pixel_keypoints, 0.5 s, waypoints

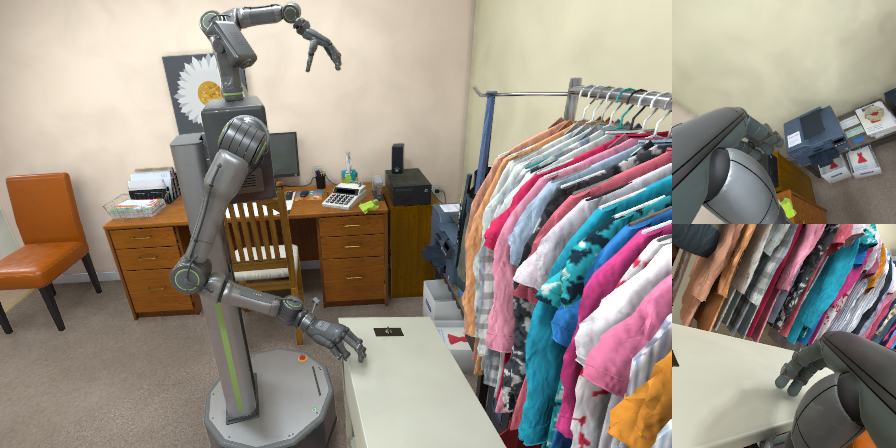R 54 417 1201, 55 82 18, 65 -28 -71, 54, tips 17 19 148, 28 91 149, 7 91 149, -12 48 79, -26 46 71. L -56 -683 1661, 6 92 40, -97 15 -20, 114, tips 18 13 147, 25 -124 148, 5 -124 149, -15 -125 145, -33 -123 122. Camera 1637, -6 -92 -40

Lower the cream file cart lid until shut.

R495659518507706508522704516t501505500i500500500m500500500r500500499l501500500 L484220500471267500501264500
